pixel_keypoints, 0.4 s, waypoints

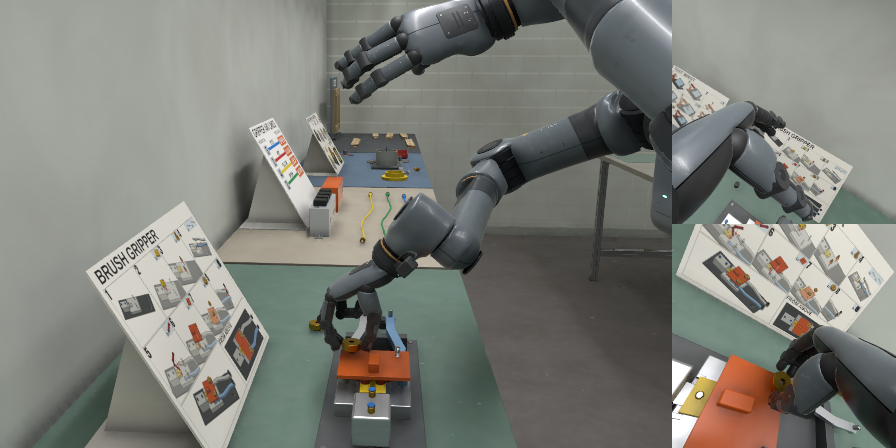R 24 183 1037, 1 97 25, -96 -6 28, 30, tips 17 23 124, 26 70 125, 6 70 125, -13 40 66. L 62 -194 828, -48 37 79, 80 -18 57, 96, tips 17 13 122, 29 -106 123, 6 -107 125, -18 -107 121. Base. Camera 505, 0 -97 -23

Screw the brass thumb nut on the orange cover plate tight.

R514565500528667520500680479t500500500i500499500m500500500r500500500 L606178500 B500500500
